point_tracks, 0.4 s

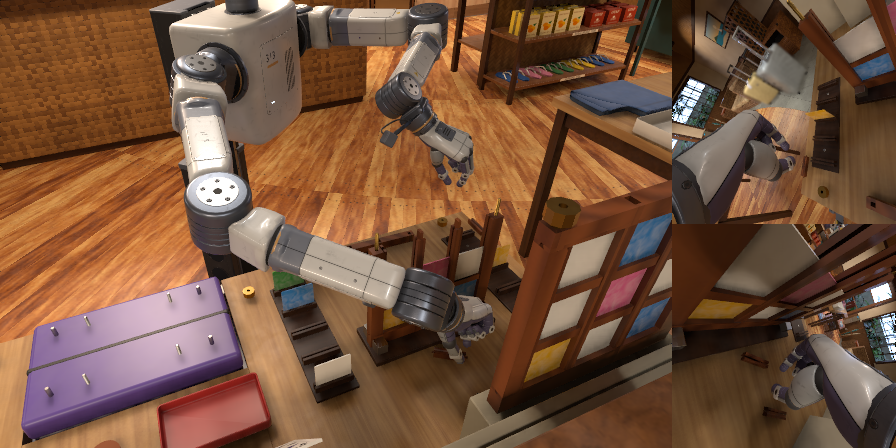R 217 212 799, 30 85 44, 52 -53 68, 11, tips 15 28 124, 15 65 125, 7 43 74, -10 40 66, -21 39 59. L 254 -93 1008, 25 66 71, -85 -20 49, 3, tips 15 -34 124, 16 -60 125, 7 -44 74, -10 -40 66, -21 -39 59. Base. Camera 719, -3 -80 -60
0: (448.7, 292.1, 0.747)
1: (458.9, 353.8, 0.789)
2: (465.0, 340.8, 0.810)
3: (0.015, 0.028, 0.124)
4: (0.015, 0.065, 0.125)
5: (0.007, 0.043, 0.074)
6: (-0.010, 0.040, 0.066)
7: (-0.021, 0.039, 0.059)
10: (448.6, 135.4, 0.923)
11: (447.7, 178.8, 1.013)
12: (458.0, 180.5, 1.002)
13: (0.015, -0.034, 0.124)
14: (0.016, -0.060, 0.125)
15: (0.007, -0.044, 0.074)
16: (-0.010, -0.040, 0.066)
17: (-0.021, -0.039, 0.059)
base: (0.000, 0.000, 0.000)

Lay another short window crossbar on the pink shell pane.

0: (428.5, 294.0, 0.774)
1: (446.9, 349.4, 0.820)
2: (448.2, 335.5, 0.844)
6: (-0.010, 0.040, 0.065)
10: (448.5, 135.2, 0.923)
11: (447.7, 178.6, 1.013)
12: (458.1, 180.3, 1.002)
13: (0.016, -0.033, 0.124)
14: (0.015, -0.061, 0.125)
